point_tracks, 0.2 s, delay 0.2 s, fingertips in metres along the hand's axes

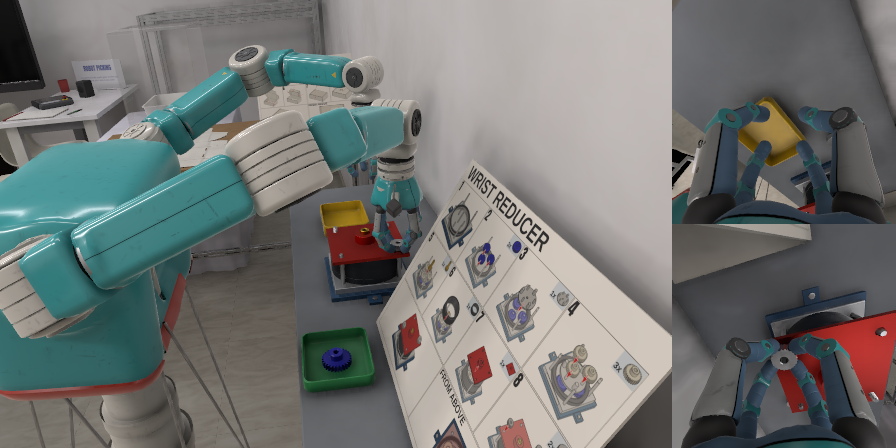R 107 33 883, 8 90 44, -59 -31 74, 20, tips 0 -16 122, 16 0 122, 0 18 123, -17 0 122. L 73 -123 1167, 7 90 44, 96 -18 20, 44, tips 0 29 123, 28 0 123, 0 -29 124, -29 0 123. Base. Camera 510, -8 -90 -43
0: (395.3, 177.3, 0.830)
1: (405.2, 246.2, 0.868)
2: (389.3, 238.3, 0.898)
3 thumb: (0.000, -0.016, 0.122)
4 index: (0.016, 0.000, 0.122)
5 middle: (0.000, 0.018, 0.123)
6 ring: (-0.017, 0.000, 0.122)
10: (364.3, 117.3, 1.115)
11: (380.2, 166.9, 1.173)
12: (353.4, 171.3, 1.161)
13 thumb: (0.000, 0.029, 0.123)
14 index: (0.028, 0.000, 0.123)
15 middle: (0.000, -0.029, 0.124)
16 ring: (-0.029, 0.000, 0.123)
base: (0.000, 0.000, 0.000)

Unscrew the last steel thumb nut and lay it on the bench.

0: (394.5, 176.4, 0.830)
1: (403.5, 240.6, 0.883)
2: (389.2, 241.8, 0.883)
3 thumb: (0.000, 0.013, 0.099)
4 index: (-0.022, 0.000, 0.088)
5 middle: (0.000, -0.023, 0.086)
6 ring: (0.023, 0.000, 0.086)
10: (364.3, 117.2, 1.115)
11: (380.0, 166.9, 1.174)
12: (353.6, 171.2, 1.161)
13 thumb: (0.000, 0.028, 0.123)
14 index: (0.029, 0.000, 0.123)
16 ring: (-0.028, 0.000, 0.123)
